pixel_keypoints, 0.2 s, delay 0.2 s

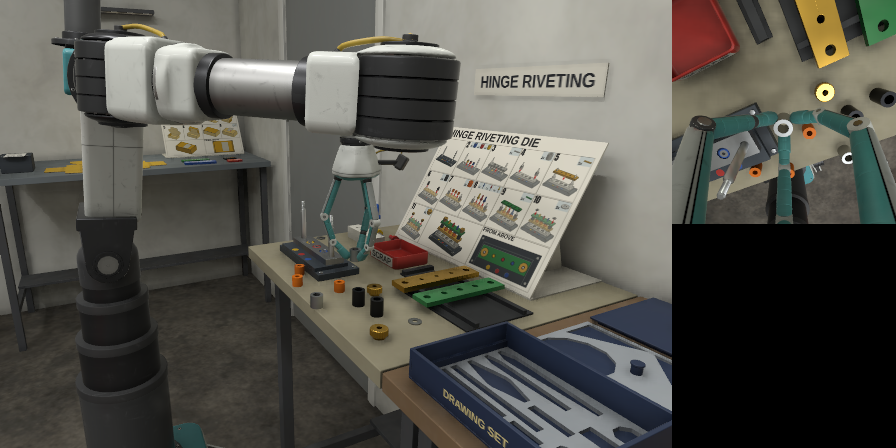R 37 54 912, 0 96 28, -46 25 -85, 17, tips 0 -15 199, 13 7 199, -13 8 199. Base. Camera 356, 0 -96 -27

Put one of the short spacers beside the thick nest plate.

R502374513505467505500471519t500504499i494496498m506497498 B500500500
